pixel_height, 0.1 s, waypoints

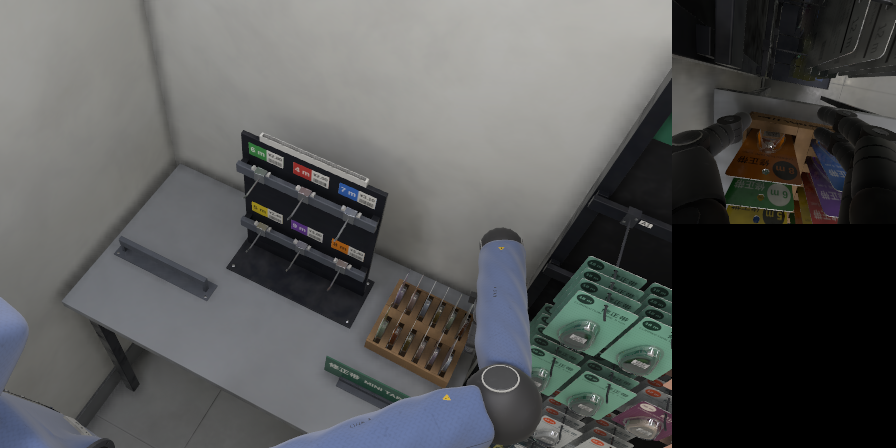R 477 1446 685, 8 100 -6, -34 -3 -94, 86, tips 0 -55 176, 15 53 178, -15 53 178. Base. Camera 1533, 6 82 56, 100 -8 0

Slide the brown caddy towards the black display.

R477336056500500499501t500500500i500500500m500500500 B500500500
